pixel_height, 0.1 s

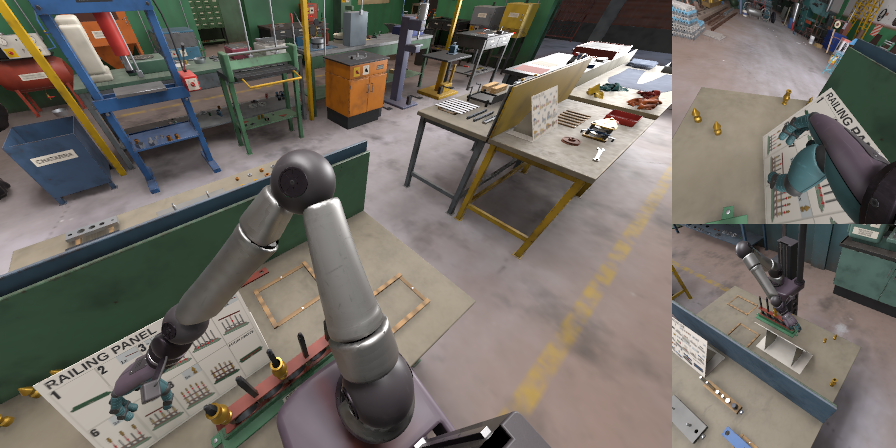R -394 636 89, -2 94 -35, -98 -8 -17, 52, tips 15 13 124, 24 80 125, 7 80 125, -10 40 66, -21 39 60. Base. Head -31 45. Camera 857, 0 71 71, 100 0 0

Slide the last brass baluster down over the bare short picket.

R148407221500500500499t500500500i500500500m500500500r500500500l500500500 B486526500 E500500
